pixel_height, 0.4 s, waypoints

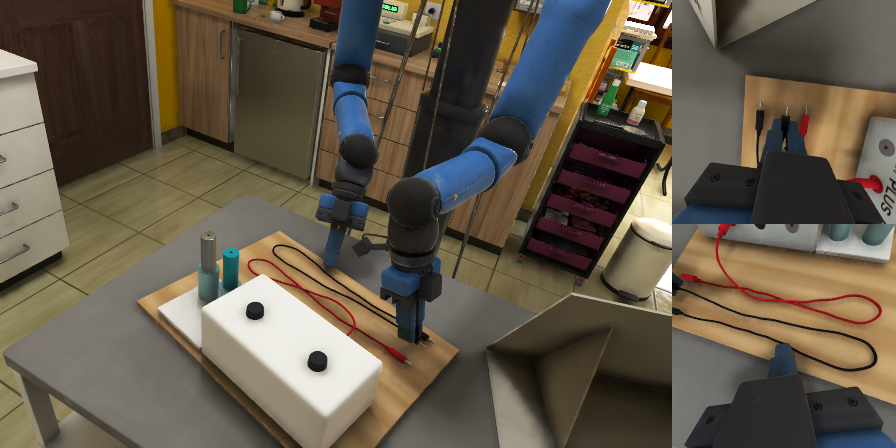R 72 569 725, -15 77 -62, -97 0 23, 0. L 204 551 544, 18 97 -18, -70 0 -72, 10. Base. Camera 595, 8 55 83, 99 -15 0

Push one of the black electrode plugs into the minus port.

R328262019502500500501 L404316072500534500490 B500500500
